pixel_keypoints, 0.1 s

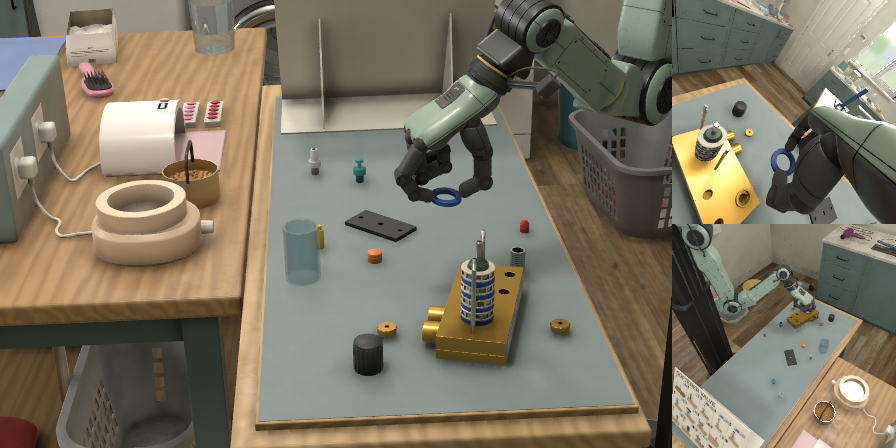R 147 -34 1517, 5 89 45, -98 14 -17, 22, tips 23 28 129, 23 83 130, 8 54 76, -14 52 68. Base. Camera 808, -3 -90 -44

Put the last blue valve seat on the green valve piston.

R620352466631477466611481468t500506498i501493498m500500500r500500500 B500500500
